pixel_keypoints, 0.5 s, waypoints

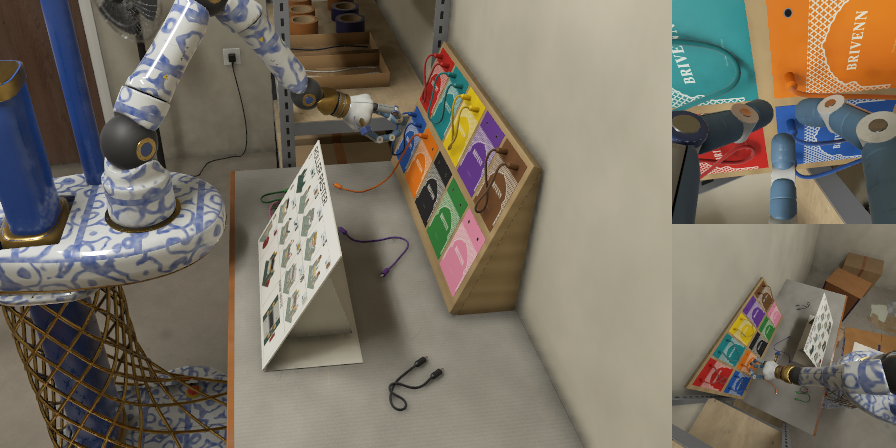R 153 -244 1669, 88 23 41, -47 33 82, 19, tips 0 -17 146, 16 9 146, -15 8 146. Base. Camera 963, -1 -82 -57

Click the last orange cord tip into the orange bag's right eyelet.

R515328498563343496552356499t500498501i500501500m500500500 B500500500
